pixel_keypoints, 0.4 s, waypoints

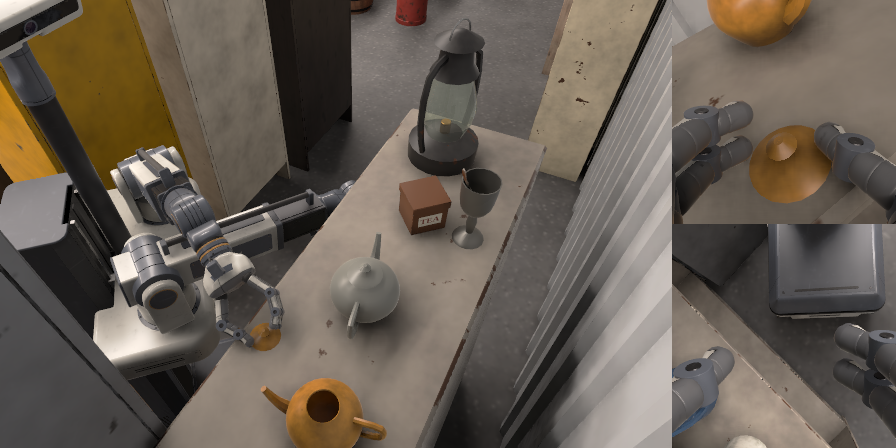R -45 117 1389, -37 77 51, -29 -62 73, 59, tips 0 -39 146, 12 37 147, -12 37 147. L -131 183 841, 54 81 -22, -83 56 -1, 36, tips 0 27 145, 12 -26 146, -12 -27 146. Camera 2069, -4 -67 -74

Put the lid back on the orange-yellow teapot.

R499512500488576498480545502t500500500i500501500m500501500 L390572502414668502434647502t500494500i500507500m500507500
